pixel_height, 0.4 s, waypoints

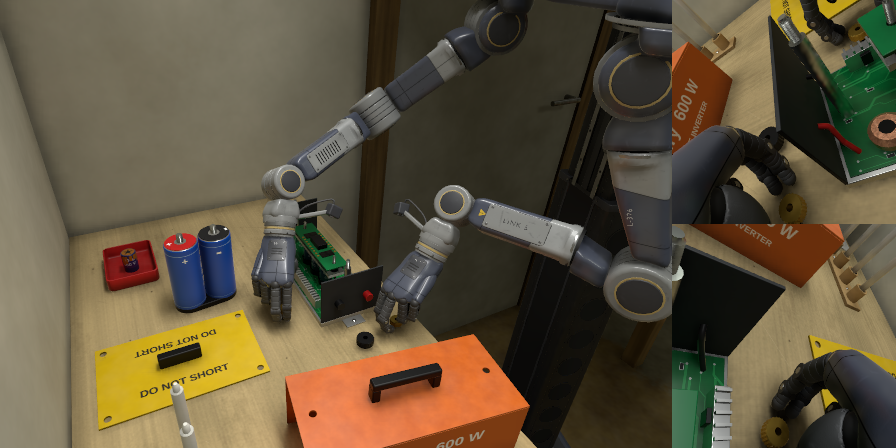R -84 594 680, 0 100 0, -5 0 -100, 37, tips 15 21 124, 23 72 125, 6 73 126, -10 40 66, -22 39 59. L 130 594 652, 0 100 0, 75 0 67, 37, tips 15 -20 124, 23 -73 125, 6 -73 125, -10 -40 66, -22 -39 60. Base. Camera 611, 1 51 86, 100 -3 0

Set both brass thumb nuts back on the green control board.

R284305016500500501490t500505500i501495500m500494500r500500499l500500500 L396317016500501500492t500496500i500505500m500505500r500500500l500500500 B500500500
